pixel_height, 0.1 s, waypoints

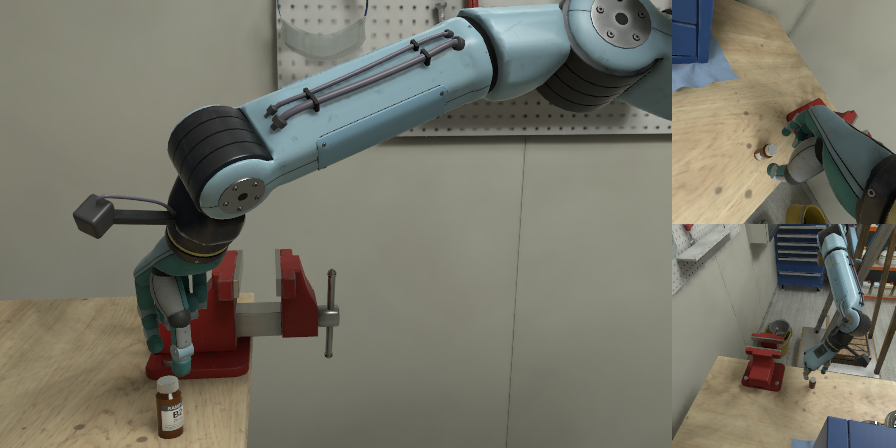R -174 282 641, 0 100 0, -59 0 81, 32, tips 15 14 125, 15 79 125, 6 43 75, -10 40 66, -21 39 59. Camera 377, 0 23 97, 100 0 0

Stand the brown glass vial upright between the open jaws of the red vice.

R167380059500500500492t500506500i500494500m500500500r500500499l500500501
